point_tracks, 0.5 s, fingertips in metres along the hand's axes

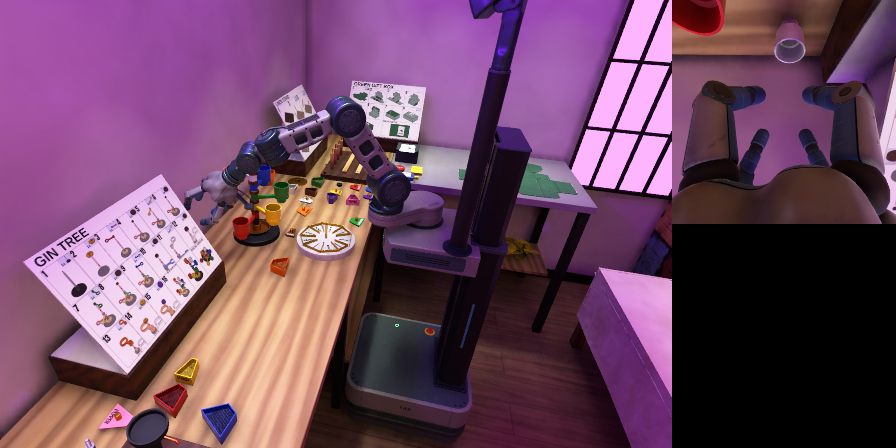R -417 -48 1232, -69 52 50, -65 -13 -75, 72, tips 0 -45 157, 45 0 158, 0 45 157, -45 0 158. Base. Camera 802, 4 -86 -51
0: (222.0, 185.6, 1.171)
1: (214.0, 210.0, 1.266)
2: (187.4, 205.3, 1.198)
3 thumb: (0.000, -0.045, 0.157)
4 index: (0.045, 0.000, 0.158)
5 middle: (0.000, 0.045, 0.157)
6 ring: (-0.045, 0.000, 0.158)
base: (0.000, 0.000, 0.000)

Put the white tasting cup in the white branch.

0: (218.1, 203.5, 1.198)
1: (209.1, 225.4, 1.292)
2: (183.1, 220.9, 1.221)
3 thumb: (0.000, -0.046, 0.157)
5 middle: (0.000, 0.046, 0.158)
